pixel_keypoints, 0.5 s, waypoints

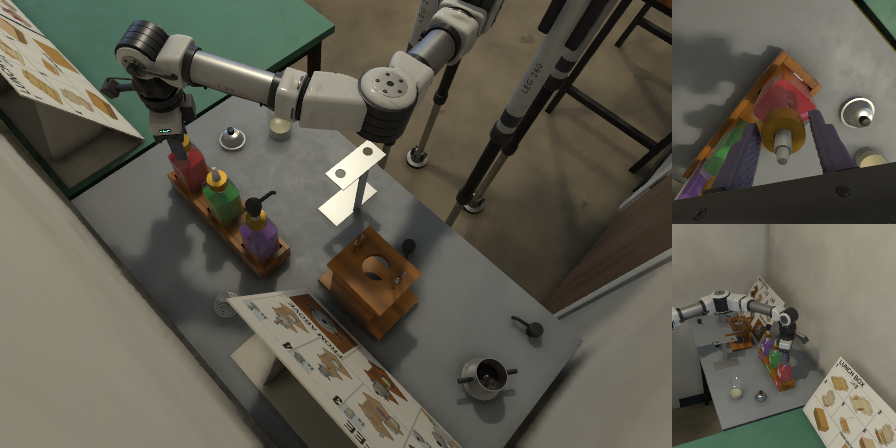R -295 -154 882, -6 46 89, -15 -88 44, 46. Base. Camera 899, 6 -45 -89

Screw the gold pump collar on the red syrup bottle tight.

R327311499360386511330368487 B500500500
